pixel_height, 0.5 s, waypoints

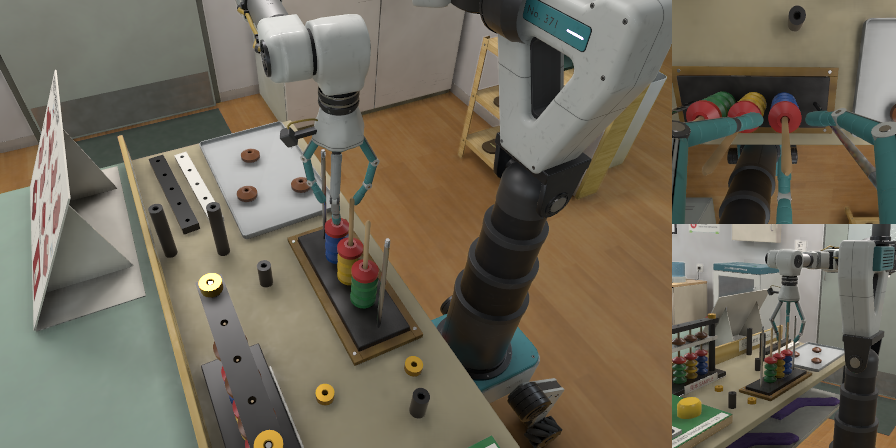R 4 601 637, 0 100 1, 8 -1 100, 53, tips 0 -32 199, 29 17 199, -28 17 199. Base. Camera 765, 0 71 70, 100 0 0

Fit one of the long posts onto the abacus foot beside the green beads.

R304156265501489500503t500498500i501500500m498501500 B500500500
